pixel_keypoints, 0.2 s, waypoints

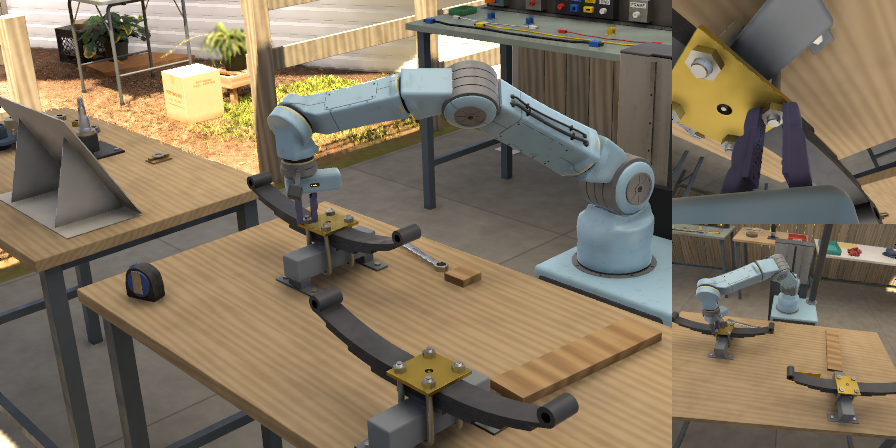R -64 -14 1931, 7 92 38, -98 12 -13, 16. Camera 824, -7 -93 -37

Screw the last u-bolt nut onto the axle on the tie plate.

R462401502473489498461487505
